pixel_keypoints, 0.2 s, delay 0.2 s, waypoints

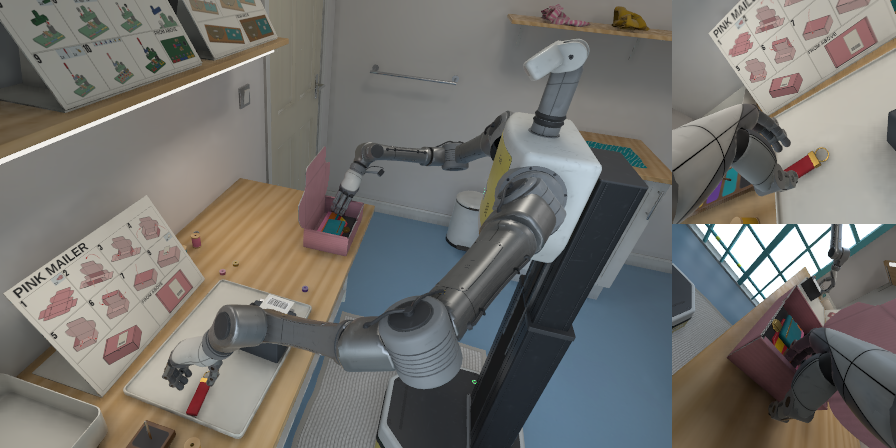R 24 -63 1579, -38 74 56, -29 48 -83, 56, tips 13 15 134, 25 86 136, 6 87 135, -11 87 131. L -301 335 882, -8 83 55, 99 14 -7, 38, tips 14 -23 134, 25 -78 135, 7 -78 135, -11 -78 131. Base. Camera 851, 7 -83 -55

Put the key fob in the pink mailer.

R517442503508470507502486502t500500500i502503500r500500500 L357671503374728504352722503t500500500i500500500m500500500r500500500 B500501500
